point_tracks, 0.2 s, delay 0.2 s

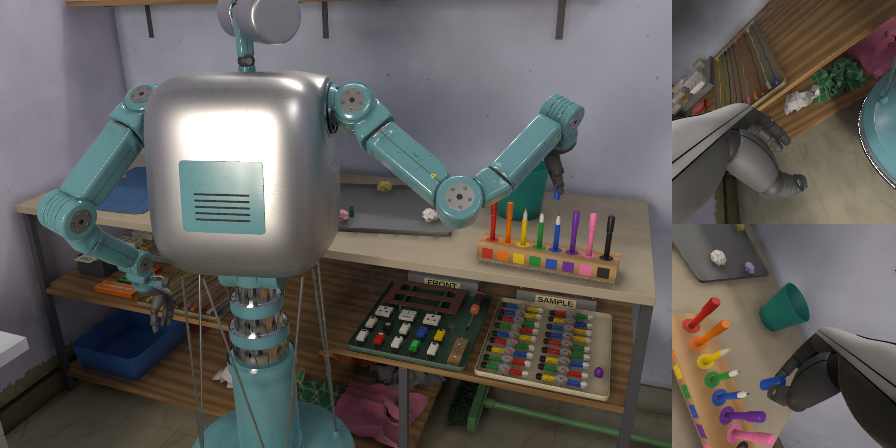R 514 -86 1453, 28 90 34, 10 -38 92, 3, tips 15 33 124, 16 58 125, 6 45 62. L -480 276 1728, -1 99 13, -20 13 -97, 46, tips 15 -16 124, 21 -77 125, 4 -77 125. Base. Camera 1456, -4 -92 -38
0: (548.6, 136.7, 1.413)
1: (558.5, 187.3, 1.443)
2: (556.3, 184.0, 1.464)
3: (0.015, 0.033, 0.124)
4: (0.016, 0.058, 0.125)
5: (0.006, 0.045, 0.062)
10: (159.2, 280.7, 1.712)
11: (154.7, 327.0, 1.696)
12: (166.0, 320.1, 1.760)
13: (0.015, -0.016, 0.124)
14: (0.021, -0.077, 0.125)
15: (0.004, -0.077, 0.125)
base: (0.000, 0.000, 0.000)

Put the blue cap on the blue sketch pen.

0: (550.8, 145.8, 1.415)
1: (561.1, 196.0, 1.445)
2: (559.5, 193.0, 1.464)
3: (0.016, 0.043, 0.121)
4: (0.017, 0.049, 0.122)
14: (0.021, -0.078, 0.125)
